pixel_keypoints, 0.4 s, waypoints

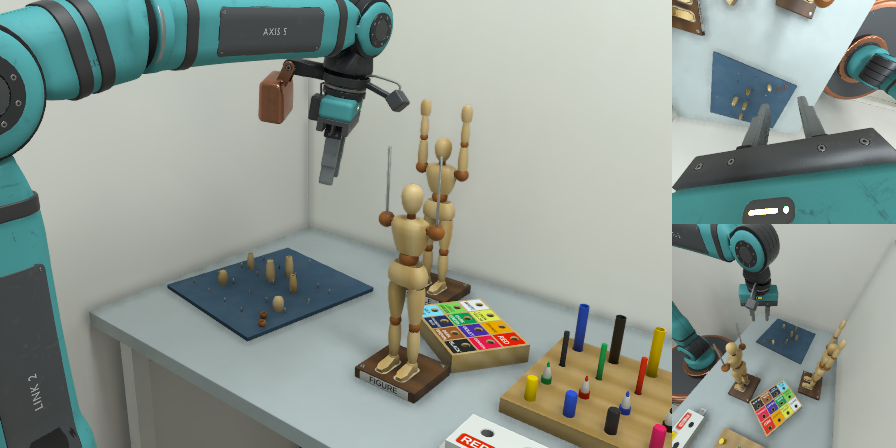R -10 -80 1039, -17 92 36, -18 33 -93, 38. Camera 577, 2 -94 -34

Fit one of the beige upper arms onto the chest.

R483380628465465622457481628
